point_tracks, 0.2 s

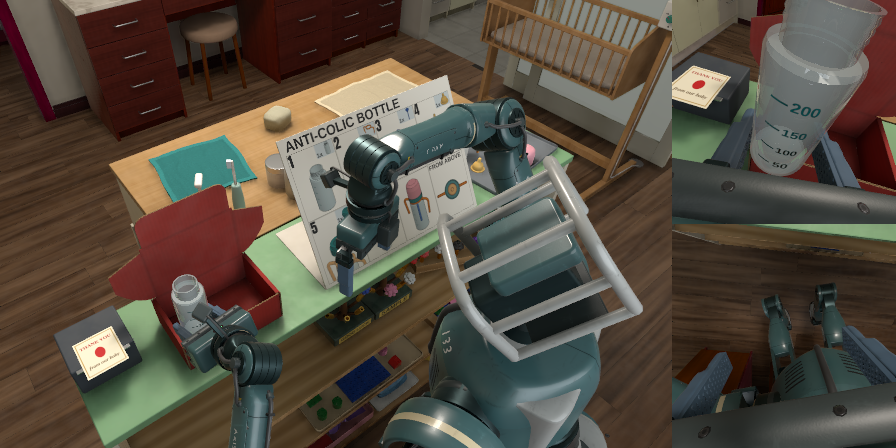R 49 66 860, 0 72 69, 55 -58 60, 110. L -252 171 934, -64 -18 74, 72 -48 50, 52. Base. Camera 928, 0 -72 -69
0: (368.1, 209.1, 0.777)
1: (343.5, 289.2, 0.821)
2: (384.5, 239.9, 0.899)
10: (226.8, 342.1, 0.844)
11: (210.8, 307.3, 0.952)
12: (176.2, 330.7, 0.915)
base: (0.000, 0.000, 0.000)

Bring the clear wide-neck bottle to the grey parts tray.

10: (237.3, 336.5, 0.851)
11: (218.3, 304.0, 0.956)
12: (188.9, 323.7, 0.925)
